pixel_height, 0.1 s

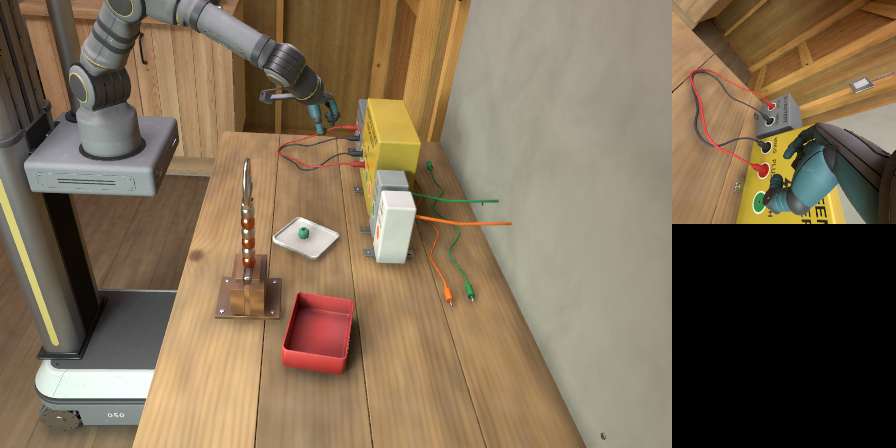R 27 488 1033, 33 94 -4, 42 -11 90, 14, tips 14 21 91, 14 58 92, 5 37 62. Base. Camera 644, 5 58 81, 100 -8 0

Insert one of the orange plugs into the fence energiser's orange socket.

R327136145502524513499t500500500i500500500m500500500
